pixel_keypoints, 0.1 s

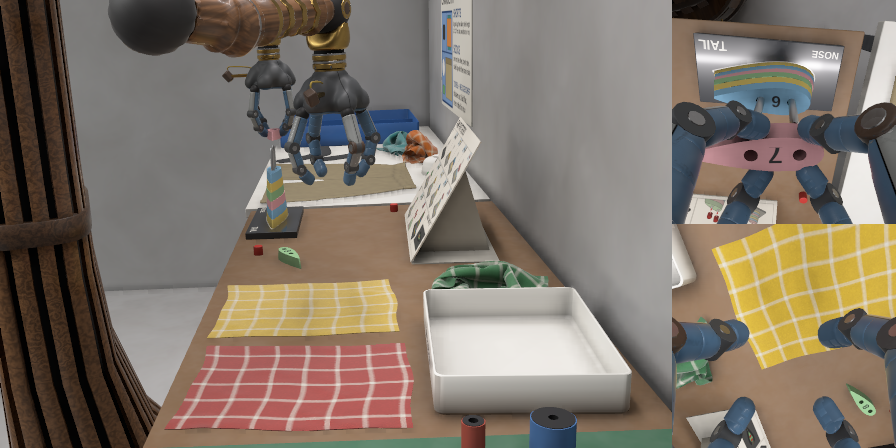R -2 -95 1385, 5 97 25, -47 -20 86, 85, tips 0 -52 179, 51 0 179, 0 52 179, -52 0 179. L -163 -249 2020, 5 96 26, -75 -14 65, 39, tips 0 29 177, 31 2 177, -2 -29 178, -30 -1 177. Base. Camera 522, -4 -97 -26

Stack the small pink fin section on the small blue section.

R495321500512427502486415499t500500500i500500500m500500500r500501500 L432294501430362498440363503t499488494i482487491m514520489r517512491 B500500500
